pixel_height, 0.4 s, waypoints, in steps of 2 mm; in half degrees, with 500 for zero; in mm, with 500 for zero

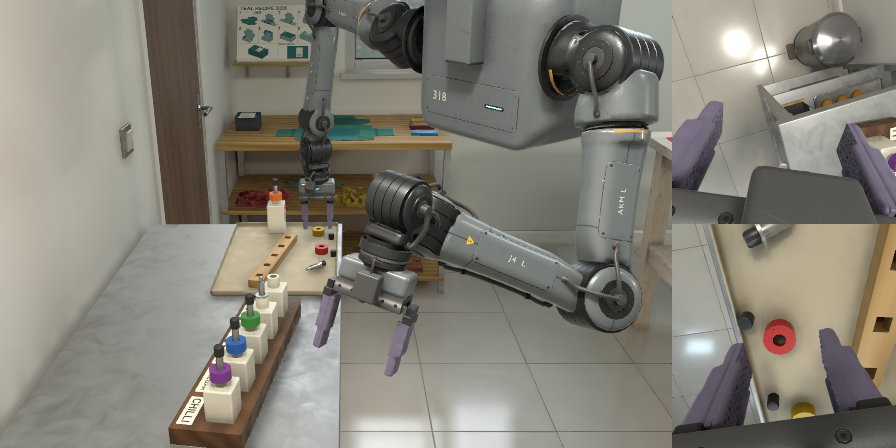R -56 690 1775, 0 100 0, -100 0 -2, 55. L 23 497 809, -27 94 -20, -89 -17 42, 94. Camera 1640, 0 36 93, 100 1 0

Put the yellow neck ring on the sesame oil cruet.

R317219450500464500500 L356350571
